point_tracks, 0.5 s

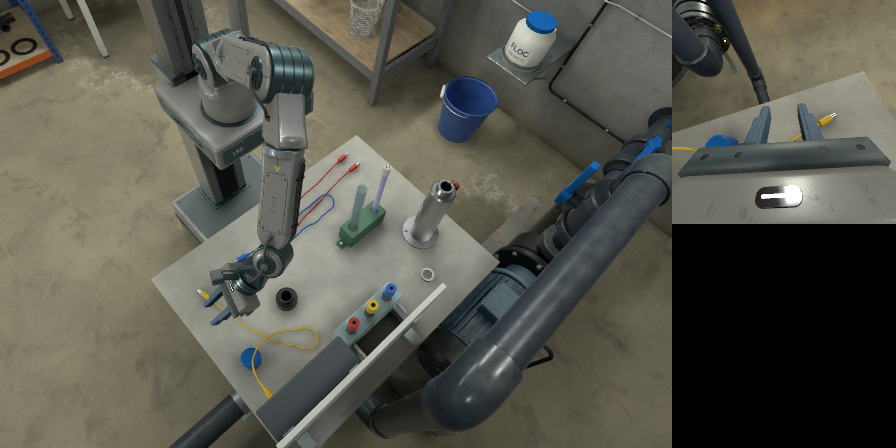R -279 200 971, -68 60 44, -47 -80 37, 36. Base. Camera 1867, 7 -46 -88
0: (242.9, 282.6, 0.919)
1: (216.8, 321.8, 0.961)
2: (207.8, 300.1, 0.982)
base: (0.000, 0.000, 0.000)

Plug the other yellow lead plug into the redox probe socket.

0: (240.8, 287.5, 0.922)
1: (207.6, 314.0, 0.976)
2: (208.3, 290.4, 1.000)
